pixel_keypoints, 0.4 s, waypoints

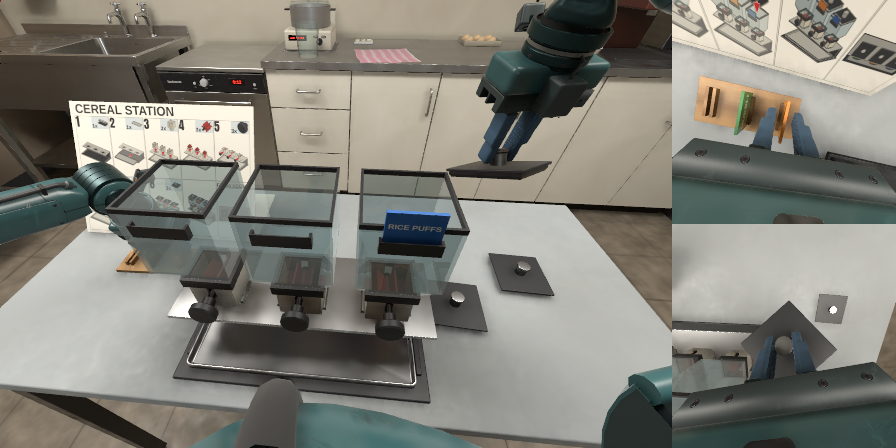R 224 -100 391, -2 62 78, 98 -12 13, 23. L -333 47 596, 1 47 88, 100 4 -3, 24. Base. Camera 484, 0 -74 -67

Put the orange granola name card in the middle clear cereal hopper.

R714251499648393500672389499 L308490500347532501337531500
